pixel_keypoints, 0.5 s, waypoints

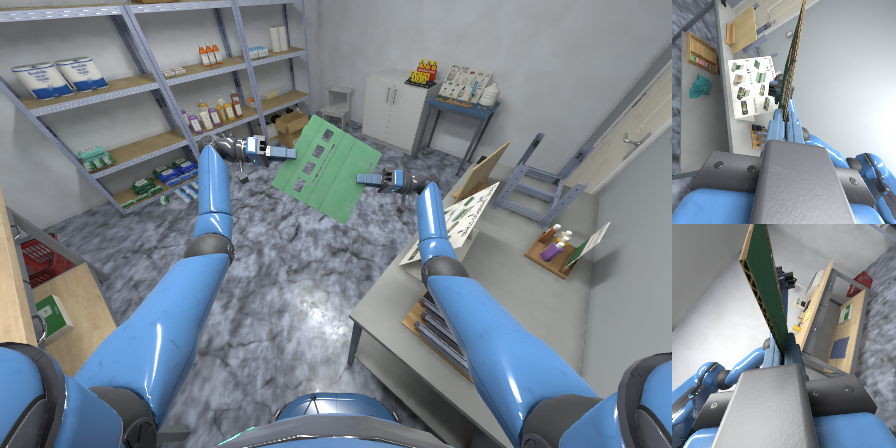R 73 -137 692, -99 -6 -14, -14 12 98, 9. L -130 -204 669, 99 5 13, 14 -11 -98, 6. Base. Camera 1601, 0 -68 -74

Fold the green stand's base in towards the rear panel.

R558444507521439530520442516 L415395509457402530457405516 B500500500
